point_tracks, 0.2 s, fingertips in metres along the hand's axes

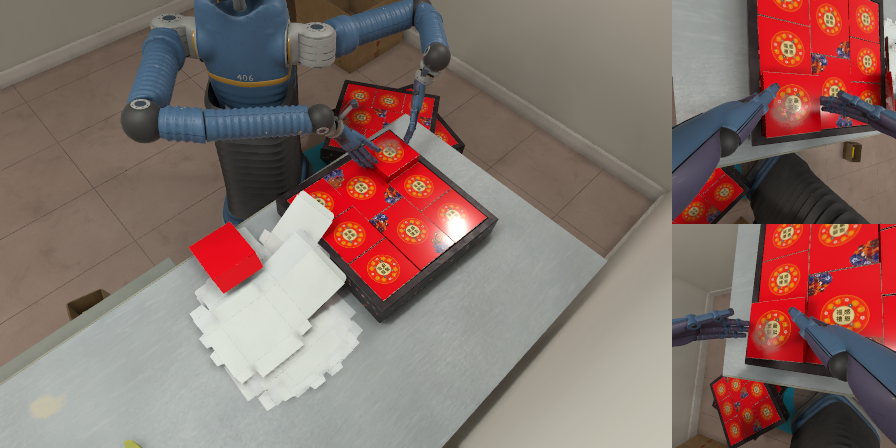R 84 -318 1567, 37 -45 81, 41 86 29, 31, tips 62 120 84, 27 160 111, 4 173 117, -19 163 112. L 172 -375 1592, -91 35 22, -41 -80 -43, 31, tips 62 -120 84, 27 -160 111, 4 -171 119, -18 -163 112. Camera 2063, 3 -56 -83
0: (347.9, 138.1, 1.469)
1: (357.2, 120.1, 1.559)
2: (363.4, 134.3, 1.574)
3 thumb: (0.062, 0.120, 0.084)
4 index: (0.027, 0.160, 0.111)
5 middle: (0.004, 0.173, 0.117)
6 ring: (-0.019, 0.163, 0.112)
10: (419.9, 97.5, 1.566)
11: (383.3, 105.2, 1.581)
12: (388.8, 118.7, 1.603)
13 thumb: (0.062, -0.120, 0.084)
14 index: (0.027, -0.160, 0.111)
15 middle: (0.004, -0.171, 0.119)
16 ring: (-0.018, -0.163, 0.112)

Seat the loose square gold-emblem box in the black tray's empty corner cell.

0: (348.5, 139.8, 1.480)
1: (357.8, 122.2, 1.571)
2: (363.7, 135.4, 1.585)
5 middle: (0.009, 0.167, 0.123)
6 ring: (-0.019, 0.162, 0.112)
10: (419.7, 100.7, 1.578)
11: (383.4, 107.8, 1.593)
12: (388.3, 120.8, 1.613)
13 thumb: (0.062, -0.121, 0.084)
14 index: (0.027, -0.161, 0.111)
15 middle: (0.009, -0.167, 0.123)
